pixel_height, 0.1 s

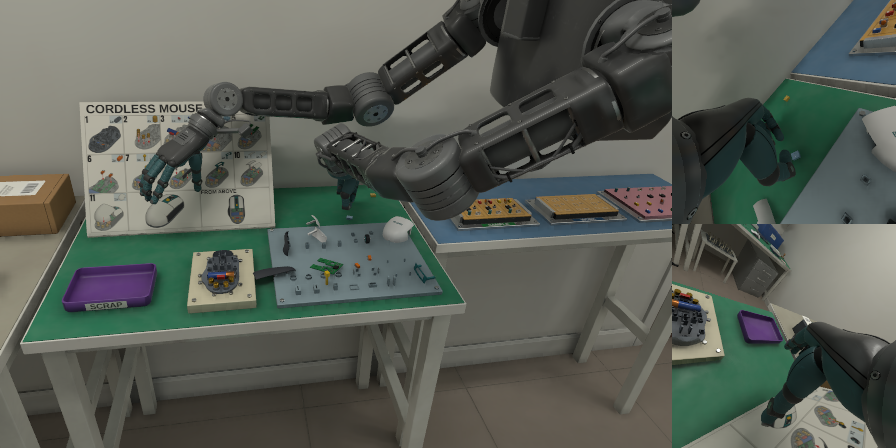R -320 474 928, -23 97 -3, -57 -16 -81, 96, tips 15 -12 123, 21 106 124, 4 106 125, -13 107 122. L 60 562 1062, 1 100 -1, -25 -1 -97, 8, tips 17 -30 106, 18 -64 108, 7 -43 74, -10 -40 66. Base. Camera 587, 2 50 87, 100 -5 0

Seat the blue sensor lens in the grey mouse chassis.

R175191113t500500500i500500500m500500500r500500500 L348205025500476500501t500501500i500499499m500500499r500500500
